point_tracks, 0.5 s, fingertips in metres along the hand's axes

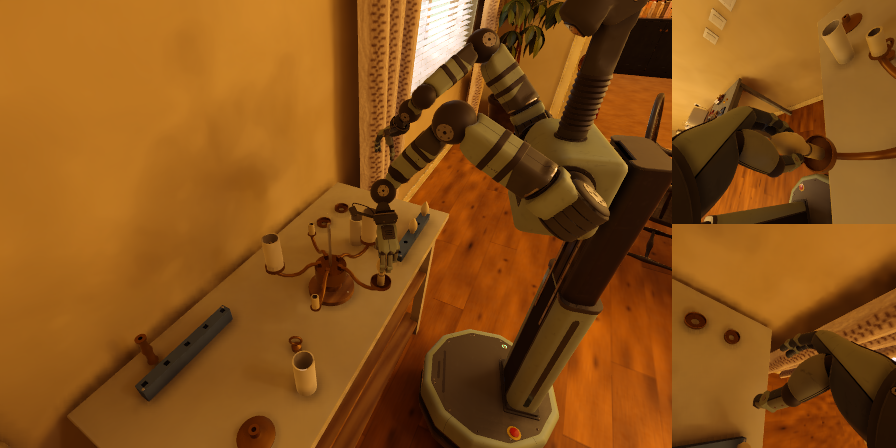R 173 -250 1244, 2 80 60, -49 -51 71, 68, tips 13 -1 104, 20 79 105, 6 80 105, -8 34 55. L 130 112 975, 2 81 59, -12 -58 80, 24, tips 13 -21 104, 20 -59 105, 5 -57 105, -8 -34 51. Base. Camera 1642, -2 -80 -60
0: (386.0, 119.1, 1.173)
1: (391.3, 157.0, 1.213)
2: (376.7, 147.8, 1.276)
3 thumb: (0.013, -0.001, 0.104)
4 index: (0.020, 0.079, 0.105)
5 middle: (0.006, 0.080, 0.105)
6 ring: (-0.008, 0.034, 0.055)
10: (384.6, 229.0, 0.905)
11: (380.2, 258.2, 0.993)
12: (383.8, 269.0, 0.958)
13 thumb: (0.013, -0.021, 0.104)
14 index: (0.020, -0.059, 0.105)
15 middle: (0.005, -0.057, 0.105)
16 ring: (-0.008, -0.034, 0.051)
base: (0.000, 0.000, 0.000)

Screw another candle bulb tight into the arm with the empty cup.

0: (385.9, 119.2, 1.172)
1: (391.2, 157.1, 1.212)
2: (376.6, 147.8, 1.275)
3 thumb: (0.012, -0.002, 0.104)
4 index: (0.020, 0.080, 0.105)
5 middle: (0.006, 0.081, 0.105)
10: (384.7, 229.1, 0.904)
11: (385.8, 261.6, 0.981)
12: (377.4, 265.6, 0.969)
13 thumb: (0.014, -0.039, 0.098)
14 index: (0.019, -0.048, 0.103)
15 middle: (0.005, -0.048, 0.102)
16 ring: (-0.008, -0.034, 0.049)
